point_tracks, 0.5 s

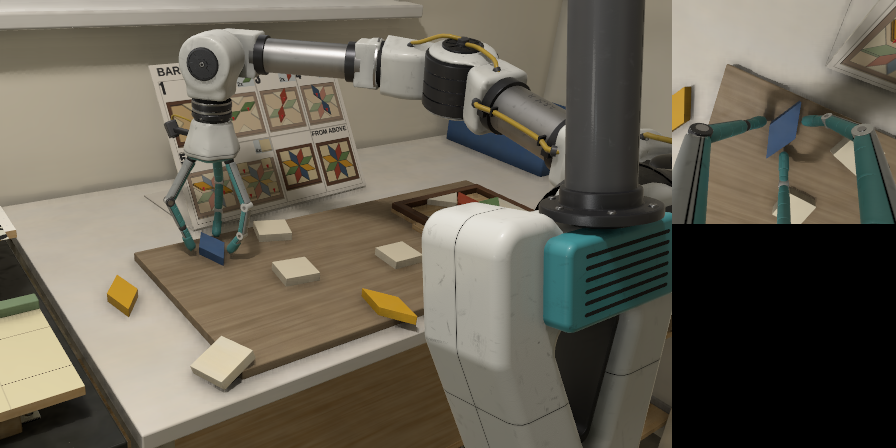R -200 25 1114, -7 91 41, 87 -15 47, 59, tips 0 -35 200, 31 18 200, -32 18 200. Base. Camera 1316, 7 -91 -41
0: (211.3, 169.1, 1.065)
1: (188.3, 242.5, 1.096)
2: (234.5, 234.7, 1.133)
3: (0.000, -0.035, 0.200)
4: (0.031, 0.018, 0.200)
5: (-0.032, 0.018, 0.200)
base: (0.000, 0.000, 0.000)

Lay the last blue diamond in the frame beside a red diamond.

0: (211.7, 172.4, 1.066)
1: (197.0, 244.1, 1.104)
2: (226.9, 238.9, 1.128)
3: (0.000, -0.025, 0.200)
4: (0.024, 0.013, 0.199)
5: (-0.024, 0.014, 0.199)
